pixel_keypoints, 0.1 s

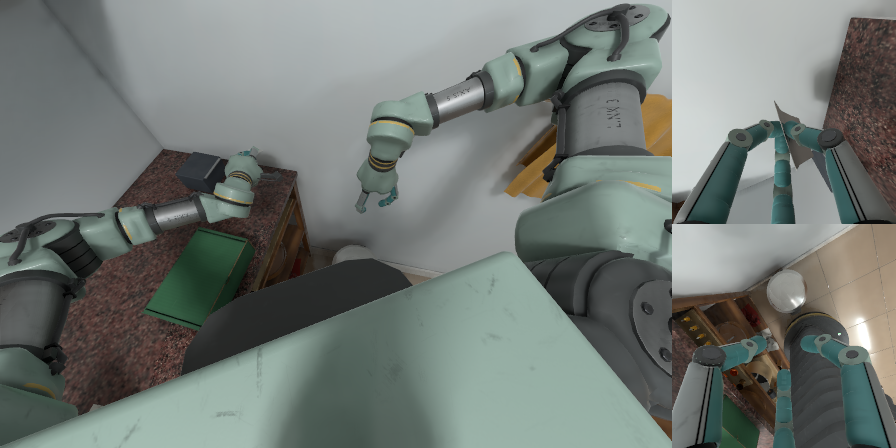R 93 -63 609, -3 45 89, 34 84 -42, 46, tips 0 -31 147, 27 15 147, -27 15 147. L -258 -208 678, -12 -66 75, 36 67 65, 0, tips 0 8 147, 6 -3 146, -5 -6 146. Base. Head -20 59. Camera 1480, 0 -51 -86

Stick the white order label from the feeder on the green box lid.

R542420500527448503539481497t500500500i500500500m500500500 L424425473438401477434391478t500494497i493504496m506506496 B500500500
